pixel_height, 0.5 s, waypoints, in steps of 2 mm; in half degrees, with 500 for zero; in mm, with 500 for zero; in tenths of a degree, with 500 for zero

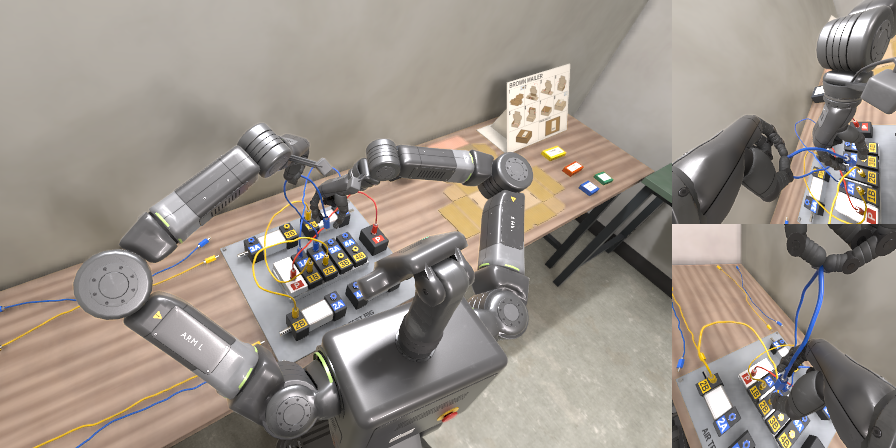R 54 758 652, -3 96 -27, -87 11 47, 31, tips 15 24 124, 24 70 125, 6 71 125, -10 40 66, -22 39 60. L -25 620 662, 5 98 18, -27 19 -94, 0, tips 18 -39 107, 20 -52 109, 7 -45 63, -10 -43 56, -22 -42 51. Base. Camera 1863, 7 76 64, 100 -10 0

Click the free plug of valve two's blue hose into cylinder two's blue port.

R325220550499500499486t500506501i500491500m500491500l500500500 L297174622t500492495i501509494m500500501r500501500l500500500 B500500500
